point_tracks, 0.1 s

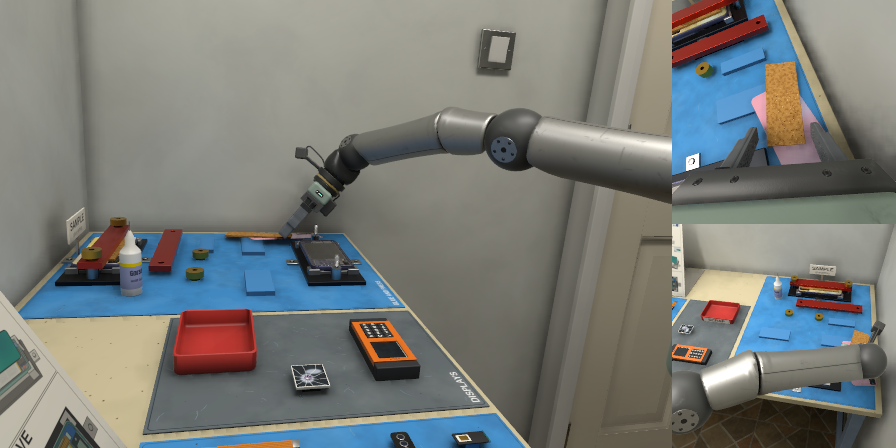R -106 12 1071, -67 74 6, -2 -10 99, 70. Base. Camera 299, 6 -97 -24
0: (323.1, 187.3, 1.064)
1: (284.5, 231.0, 1.027)
2: (287.5, 226.2, 1.116)
base: (0.000, 0.000, 0.000)

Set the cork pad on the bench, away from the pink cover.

0: (323.4, 187.6, 1.064)
1: (284.9, 230.5, 1.038)
2: (287.2, 226.7, 1.106)
